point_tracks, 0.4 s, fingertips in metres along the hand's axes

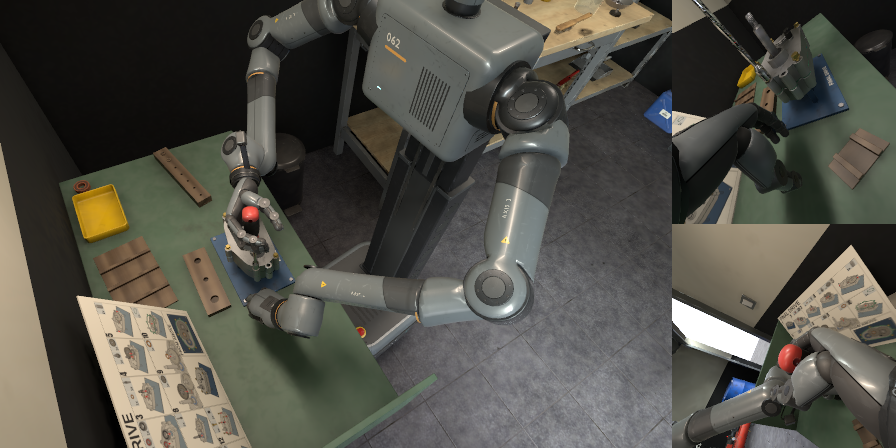R -131 18 782, 76 57 -33, -65 71 -27, 28, tips 17 25 124, 26 69 124, 6 69 124, -15 69 121. L -154 219 962, -10 57 82, 78 55 -29, 58, tips 16 -9 124, 27 -84 125, 6 -84 125, -13 -40 67. Base. Camera 1807, 10 -57 -82
0: (226.1, 198.6, 0.821)
1: (275.9, 223.8, 0.788)
2: (258.8, 241.4, 0.776)
3 thumb: (0.017, 0.025, 0.124)
4 index: (0.026, 0.069, 0.124)
5 middle: (0.006, 0.069, 0.124)
6 ring: (-0.015, 0.069, 0.121)
10: (269.0, 293.3, 0.864)
11: (282.7, 324.8, 0.951)
12: (258.7, 304.7, 0.973)
13 thumb: (0.016, -0.009, 0.124)
14 index: (0.027, -0.084, 0.125)
15 middle: (0.006, -0.084, 0.125)
16 ring: (-0.013, -0.040, 0.067)
base: (0.000, 0.000, 0.000)

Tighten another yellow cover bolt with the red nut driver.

0: (209.7, 215.9, 0.791)
1: (272.3, 209.4, 0.805)
2: (269.8, 232.3, 0.791)
4 index: (0.025, 0.069, 0.125)
10: (269.3, 293.8, 0.863)
11: (283.1, 325.3, 0.951)
12: (258.9, 305.0, 0.973)
13 thumb: (0.017, -0.009, 0.123)
